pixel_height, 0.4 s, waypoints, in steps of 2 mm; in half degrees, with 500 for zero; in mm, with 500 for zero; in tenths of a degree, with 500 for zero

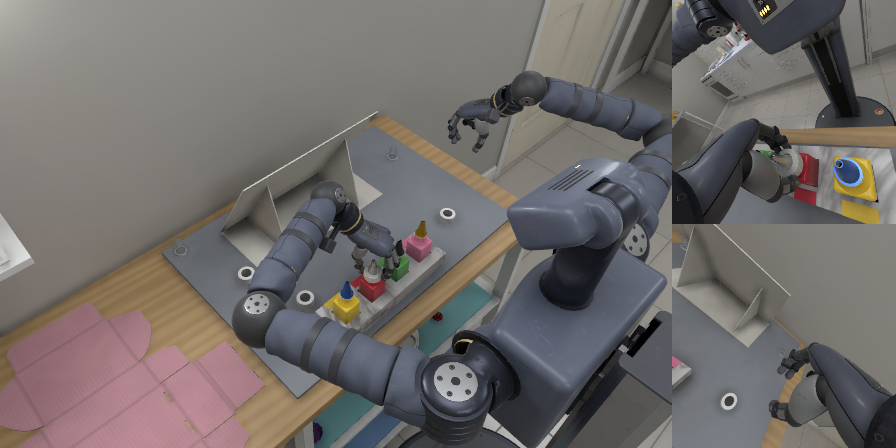R 320 873 1064, 0 100 0, -74 -1 67, 40, tips 14 19 124, 24 74 125, 6 74 125, -10 40 66, -21 39 59. L 89 999 768, 1 100 0, -98 1 19, 34, tips 15 -21 124, 24 -71 126, 7 -70 126, -10 -43 56, -22 -41 51. Base. Camera 1985, 0 74 67, 100 -1 0

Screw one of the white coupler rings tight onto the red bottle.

R465141556500500500499t500500500i500500500m500500500r500500500l500500500 L373270493500427500510t501506500i499495500m500494500r501502502l501500500 B500500500
